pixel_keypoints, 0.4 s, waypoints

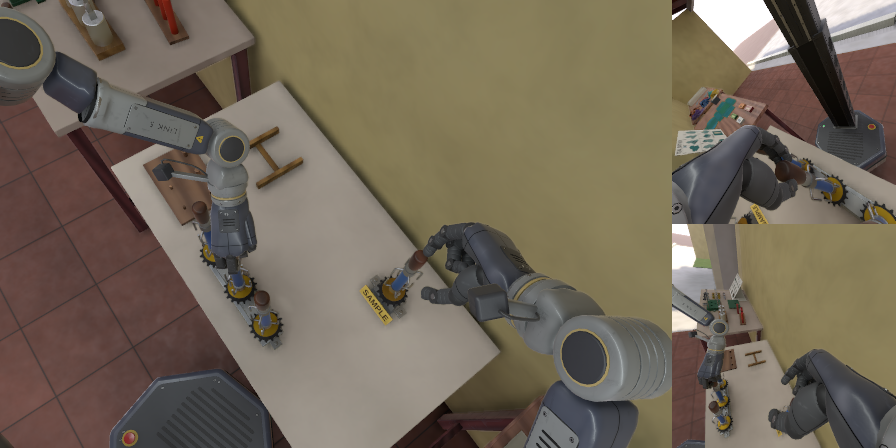R 117 57 593, -52 28 81, 12 -91 39, 24, tips 15 20 124, 15 74 125, 7 43 74, -10 40 66, -22 39 60. L -205 54 922, -10 38 92, -10 -92 37, 22, tips 15 -28 124, 23 -65 125, 5 -65 125, -10 -42 56, -22 -42 51. Base. Camera 1946, 10 -38 -92

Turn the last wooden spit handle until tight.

R673535500594597498595542501t500500500i500499500m500500500r500500500l500500499 L386508499398534496388549503t500484496i499508498m501507498r500500500l501501501 B500500500
